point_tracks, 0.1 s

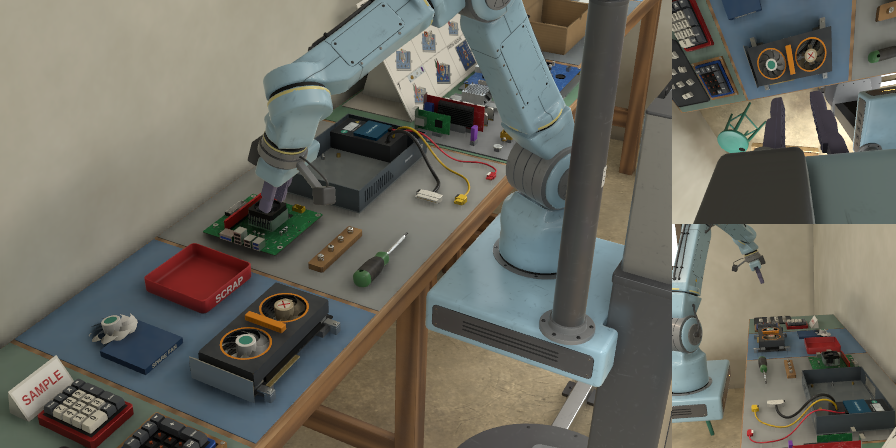R -99 -32 1446, -25 72 64, 52 -46 72, 26. Camera 1017, -2 -85 -52
0: (285.1, 136.9, 1.369)
1: (258.1, 208.1, 1.429)
2: (276.3, 194.1, 1.462)

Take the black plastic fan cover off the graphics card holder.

0: (284.8, 137.3, 1.370)
1: (257.7, 208.5, 1.430)
2: (276.0, 194.5, 1.463)
